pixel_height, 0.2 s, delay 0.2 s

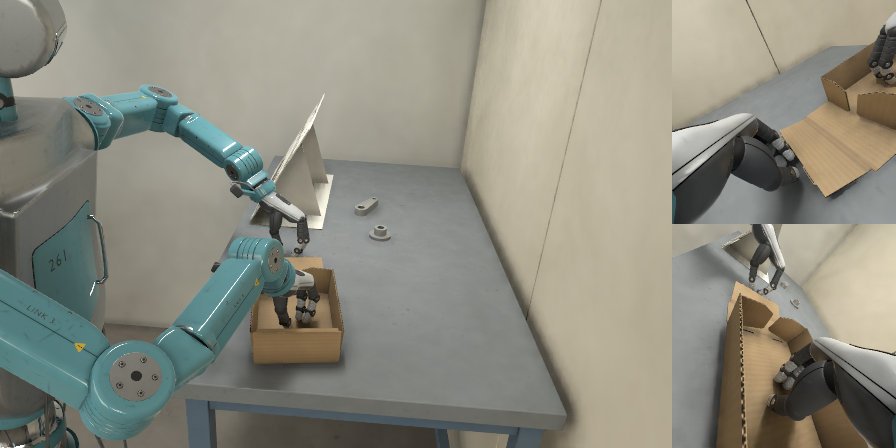R -45 599 862, 5 100 7, 56 -9 82, 21, tips 16 29 124, 21 65 126, 4 65 126. L -79 594 1122, 2 96 -27, -100 3 1, 10, tips 15 -35 124, 21 -60 126, 4 -59 125. Base. Camera 618, 2 42 91, 100 -5 0

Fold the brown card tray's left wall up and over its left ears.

R294325006500500500499t503501501i500500500m500500500 L287256012531500503499t500500500i500501500m500499500 B500500500
